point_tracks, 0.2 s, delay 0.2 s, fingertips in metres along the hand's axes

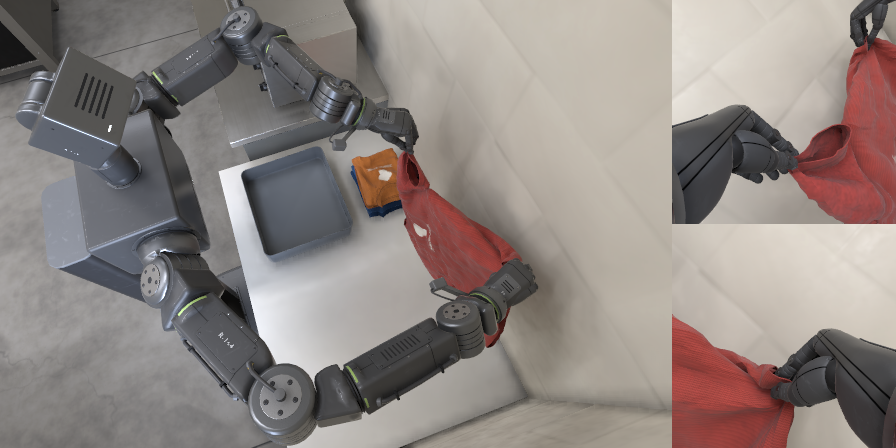R 339 89 716, 50 -1 87, 62 -69 -37, 0, tips 11 34 105, 18 42 105, 1 41 106, -10 38 102, -23 40 92. L 156 -165 809, 49 40 77, -86 5 51, 0, tips 14 -38 105, 19 -45 106, 2 -39 105, -10 -38 102, -23 -40 91. Base. Camera 1208, -5 -40 -92
0: (504.7, 278.3, 0.612)
1: (507.0, 272.7, 0.719)
2: (515.3, 266.0, 0.712)
3 thumb: (0.011, 0.034, 0.105)
4 index: (0.018, 0.042, 0.105)
5 middle: (0.001, 0.041, 0.106)
6 ring: (-0.010, 0.038, 0.102)
7 little: (-0.023, 0.040, 0.092)
10: (385.6, 112.0, 0.716)
11: (402.5, 147.8, 0.814)
12: (411.3, 146.3, 0.804)
13 thumb: (0.014, -0.038, 0.105)
14 index: (0.019, -0.045, 0.106)
15 middle: (0.002, -0.039, 0.105)
16 ring: (-0.010, -0.038, 0.102)
17 little: (-0.023, -0.040, 0.091)
base: (0.000, 0.000, 0.000)

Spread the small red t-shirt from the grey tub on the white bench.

0: (500.1, 257.7, 0.618)
1: (506.4, 250.2, 0.723)
2: (514.2, 243.1, 0.714)
3 thumb: (0.015, 0.059, 0.093)
4 index: (0.016, 0.027, 0.098)
5 middle: (0.004, 0.032, 0.102)
6 ring: (-0.010, 0.039, 0.102)
10: (371.6, 102.5, 0.730)
11: (390.7, 137.9, 0.827)
12: (399.1, 136.0, 0.817)
13 thumb: (0.016, -0.064, 0.093)
14 index: (0.016, -0.028, 0.099)
15 middle: (0.004, -0.032, 0.102)
17 little: (-0.023, -0.041, 0.091)
